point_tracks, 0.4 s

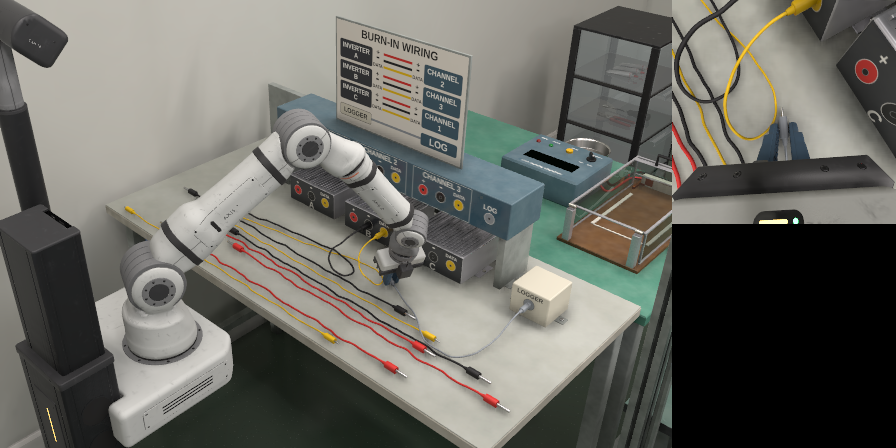R 136 135 1969, -15 56 82, 93 -19 30, 14. Camera 1173, -1 -85 -53
0: (400.7, 252.1, 1.872)
1: (383.8, 279.2, 1.964)
2: (396.5, 276.3, 1.975)

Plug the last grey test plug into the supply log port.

0: (400.6, 252.2, 1.872)
1: (386.3, 278.7, 1.967)
2: (393.7, 277.0, 1.973)
